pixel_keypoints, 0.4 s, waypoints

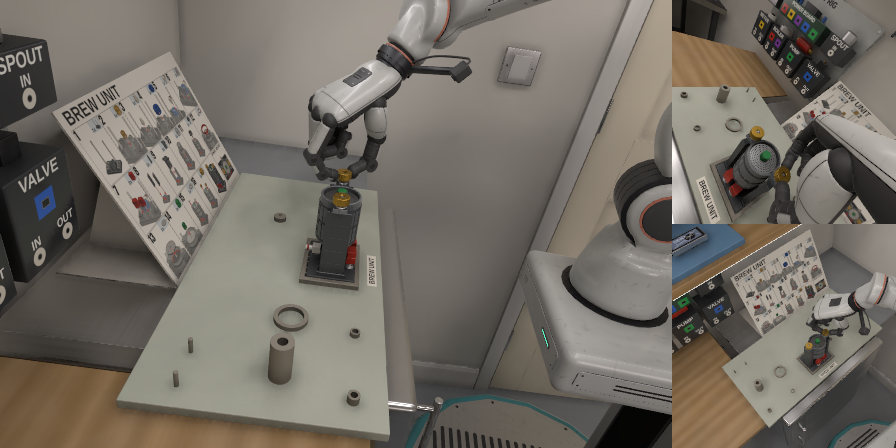R 7 -75 785, -13 85 51, -89 13 -45, 8, tips 23 45 155, 26 84 157, 9 63 98, -14 58 88, -31 58 80. Base. Camera 1342, 12 -85 -51

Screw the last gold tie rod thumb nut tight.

R513329499512432501495434497t497496500i503505500m500500499r500500499l501500499 B500500500
